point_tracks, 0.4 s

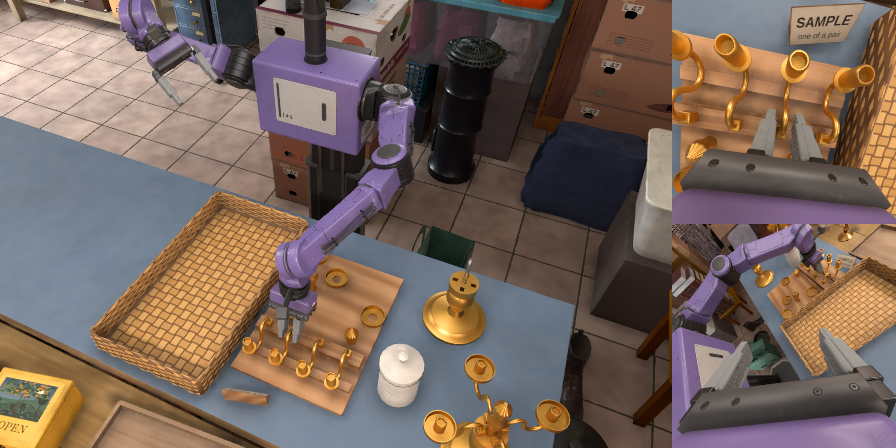R -337 -326 1244, 60 78 16, -73 62 -28, 94. L -105 250 1185, -12 85 52, -91 -30 28, 25. Base. Camera 1101, 1 -70 -72
0: (162.1, 45.9, 1.224)
1: (213.8, 74.6, 1.260)
2: (175.6, 100.7, 1.228)
10: (293.0, 291.1, 1.123)
11: (280.5, 328.3, 1.191)
12: (297.9, 335.3, 1.179)
base: (0.000, 0.000, 0.000)

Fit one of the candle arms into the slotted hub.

0: (162.3, 45.8, 1.224)
1: (213.9, 74.5, 1.260)
2: (175.8, 100.6, 1.228)
10: (293.2, 291.6, 1.124)
11: (280.7, 328.9, 1.192)
12: (298.1, 335.8, 1.180)
